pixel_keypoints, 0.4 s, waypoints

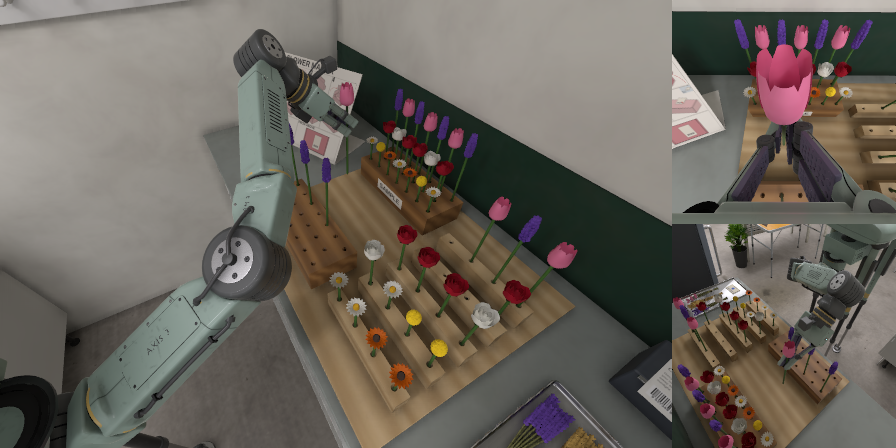R 24 -235 704, 64 22 74, 48 64 -60, 4. Base. Camera 645, -2 -68 -74

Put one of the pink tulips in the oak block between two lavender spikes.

R434325543472360535474365541 B500500500
